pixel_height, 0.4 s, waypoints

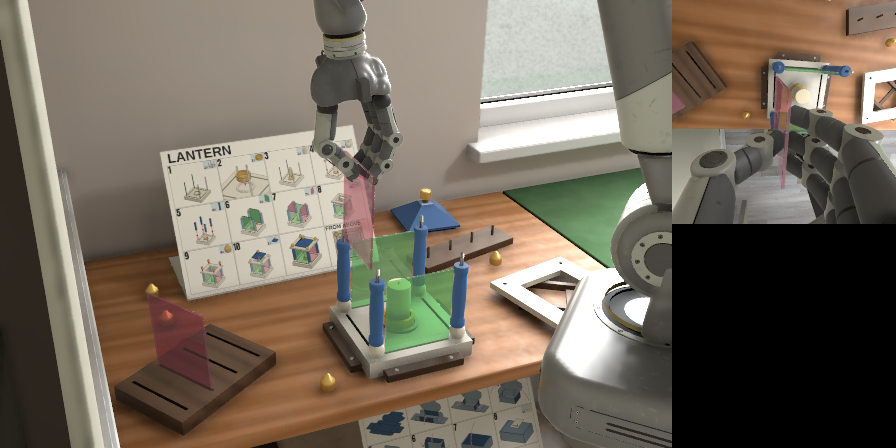R 30 461 1142, 10 99 5, 93 -11 36, 0, tips 0 -11 175, 30 11 177, 0 11 178, -30 11 178. Base. Camera 793, 0 44 90, 100 1 0

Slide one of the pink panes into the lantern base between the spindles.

R356235212500500499501t500517492i500492497m500490496r500492496 B500500500
